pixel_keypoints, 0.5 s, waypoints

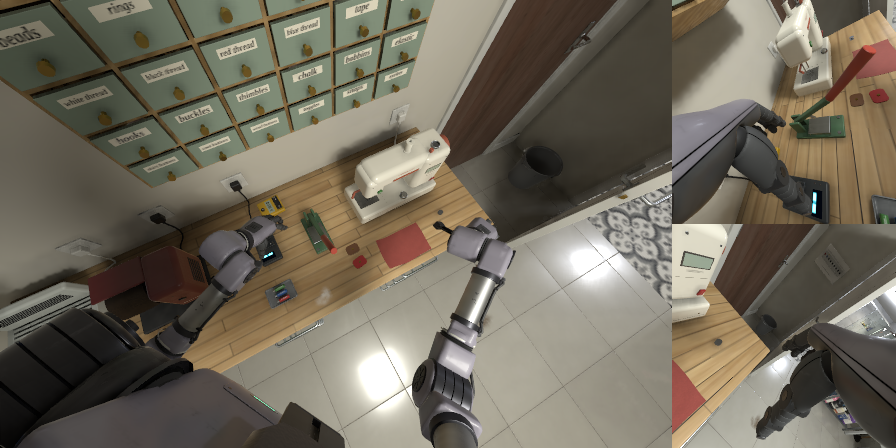R 417 43 782, 19 38 91, 76 -64 11, 96, tips 15 -12 123, 26 105 124, 5 106 125, -16 106 122, -40 102 103. L -204 52 787, 0 36 93, -49 81 -31, 96, tips 15 12 123, 26 -105 124, 5 -106 125, -16 -106 122, -40 -102 103. Base. Camera 988, 0 -36 -93

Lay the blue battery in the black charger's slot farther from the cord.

R642497500616536500642501501 L425503500425546500446501500 B584422577
